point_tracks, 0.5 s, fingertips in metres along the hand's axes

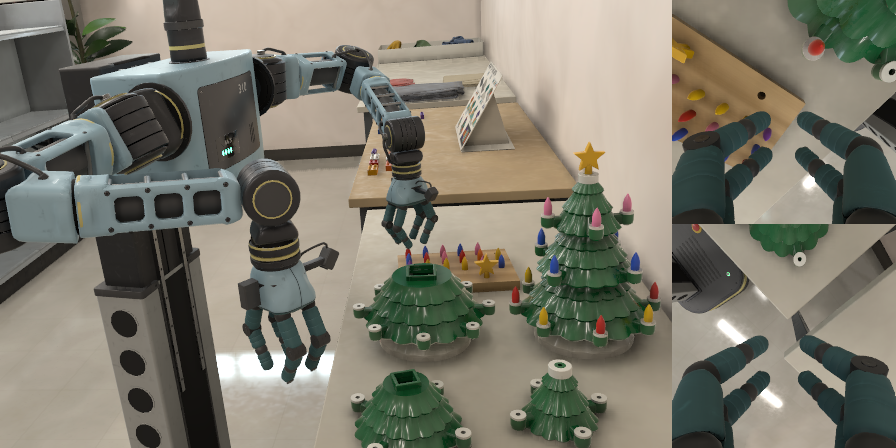R -59 170 859, 9 94 33, 66 20 -73, 26, tips 19 -21 131, 19 21 131, -19 21 131, -19 -21 131. L 156 29 1436, 9 94 33, -86 24 -45, 22, tips 19 19 131, 19 -19 131, -19 -19 131, -19 19 131. Base. Camera 1406, -9 -94 -33
0: (276.6, 271.1, 0.820)
1: (276.8, 352.7, 0.876)
2: (299.1, 365.1, 0.843)
3 thumb: (0.019, -0.021, 0.131)
4 index: (0.019, 0.021, 0.131)
5 middle: (-0.019, 0.021, 0.131)
6 ring: (-0.019, -0.021, 0.131)
10: (406.4, 181.7, 1.396)
11: (401.6, 239.2, 1.426)
12: (417.8, 234.2, 1.445)
13 thumb: (0.019, 0.019, 0.131)
14 index: (0.019, -0.019, 0.131)
15 middle: (-0.019, -0.019, 0.131)
16 ring: (-0.019, 0.019, 0.131)
base: (0.000, 0.000, 0.000)

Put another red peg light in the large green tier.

0: (276.7, 270.8, 0.820)
1: (276.8, 352.5, 0.876)
2: (299.2, 364.9, 0.843)
5 middle: (-0.019, 0.020, 0.131)
6 ring: (-0.019, -0.020, 0.131)
10: (399.7, 181.1, 1.525)
11: (395.1, 233.7, 1.556)
12: (410.1, 229.2, 1.575)
14 index: (0.019, -0.020, 0.131)
